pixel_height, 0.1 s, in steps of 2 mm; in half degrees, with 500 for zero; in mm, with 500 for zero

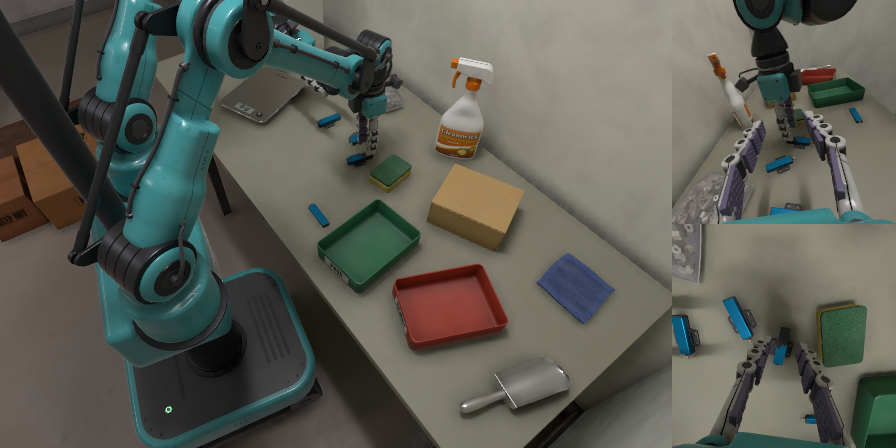R 69 774 825, 0 100 0, 40 0 -92, 38. L -14 660 912, 67 26 -70, -72 0 -69, 59. Camera 1583, -1 81 59, 100 1 0

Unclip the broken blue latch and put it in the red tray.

R366147393500500500500 L332082462
